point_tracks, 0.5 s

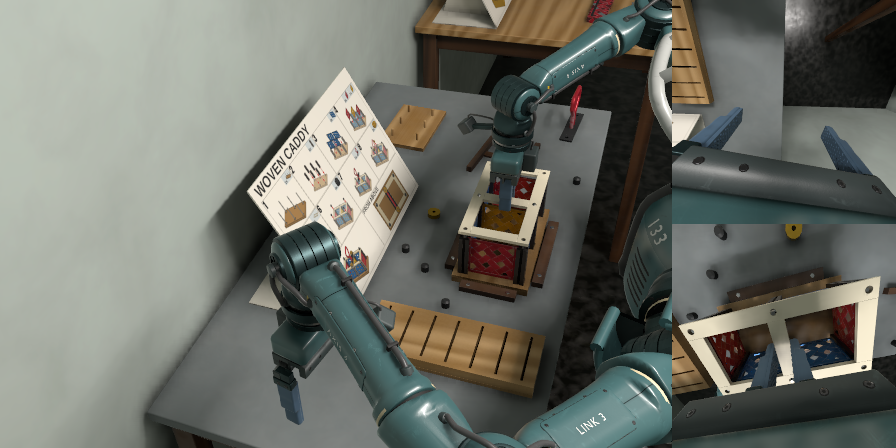R 309 -45 1338, 8 77 63, 37 -61 70, 19. L -17 195 930, 8 77 63, -55 56 -62, 110. Base. Camera 954, -8 -77 -63
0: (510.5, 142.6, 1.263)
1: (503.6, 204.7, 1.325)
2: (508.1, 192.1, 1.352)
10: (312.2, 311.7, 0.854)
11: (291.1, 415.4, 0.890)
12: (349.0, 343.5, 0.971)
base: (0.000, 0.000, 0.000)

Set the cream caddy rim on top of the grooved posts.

0: (510.1, 147.8, 1.269)
1: (504.3, 206.3, 1.338)
2: (506.6, 199.8, 1.352)
10: (312.3, 311.7, 0.854)
11: (291.2, 415.3, 0.890)
12: (349.1, 343.4, 0.971)
